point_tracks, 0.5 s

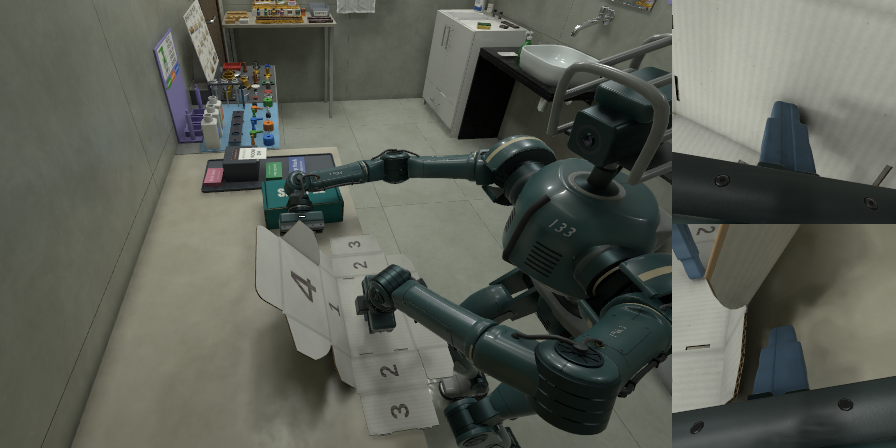R -76 89 934, 14 93 -33, -97 7 -23, 0. L 76 209 854, -11 47 87, 12 88 -46, 0. Base. Camera 1525, 2 -76 -65
0: (299.5, 214.3, 0.974)
1: (308.6, 258.4, 0.937)
2: (300.7, 259.1, 0.932)
10: (379.7, 299.2, 0.749)
11: (369.0, 319.0, 0.849)
12: (367.6, 310.3, 0.858)
base: (0.000, 0.000, 0.000)

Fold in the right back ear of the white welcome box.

0: (307.9, 210.3, 0.972)
1: (320.4, 254.9, 0.973)
2: (313.9, 256.4, 0.962)
10: (379.7, 302.1, 0.756)
11: (369.9, 321.4, 0.856)
12: (368.5, 312.7, 0.866)
base: (0.000, 0.000, 0.001)
